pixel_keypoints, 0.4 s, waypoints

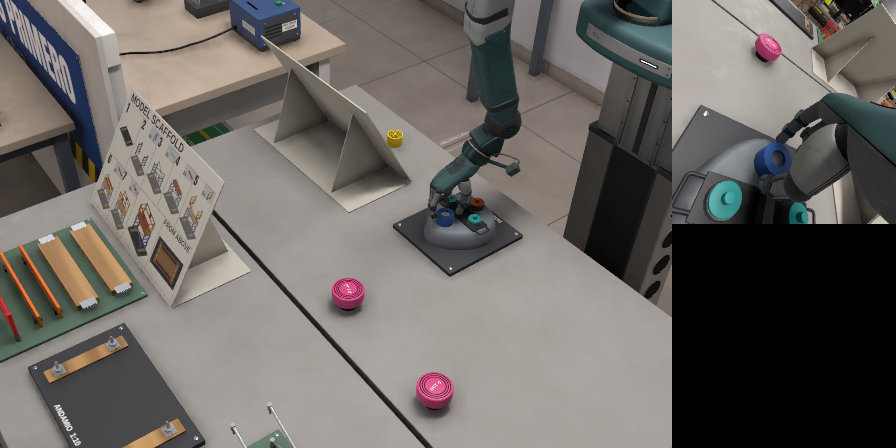R 243 -26 1836, 0 76 66, -95 19 -23, 27, tips 15 17 124, 20 74 125, 6 45 70. Base. Camera 1269, 0 -75 -66

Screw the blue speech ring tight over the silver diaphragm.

R614416500614479499604482502t487518500i510483498m500500499 B500500501
